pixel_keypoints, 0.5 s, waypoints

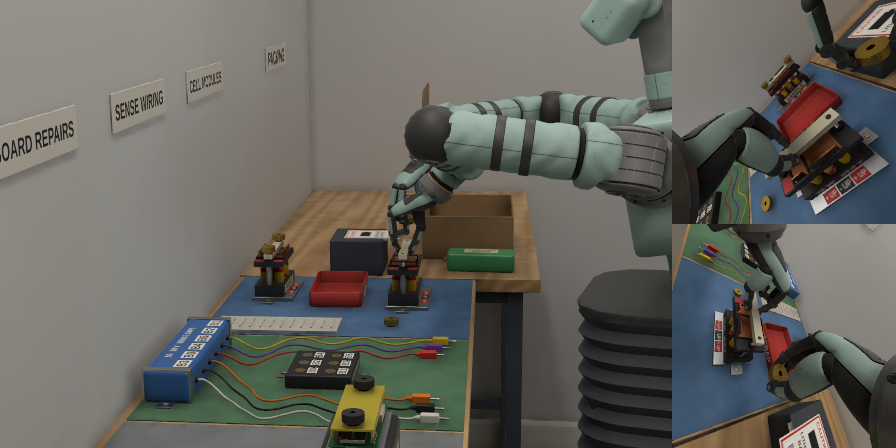R 145 -12 2214, 3 98 21, -80 14 -59, 17, tips 12 24 104, 20 55 105, 5 54 105. L 128 44 2090, -2 97 24, 99 5 -9, 4, tips 13 -28 104, 13 -50 105, 6 -38 52. Base. Camera 588, -2 -98 -21

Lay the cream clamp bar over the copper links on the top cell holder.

R571400500576488498568490502t502511497i499494498m500496499 L570450501572543501563543501t502483494i503518493m500501501 B500500500
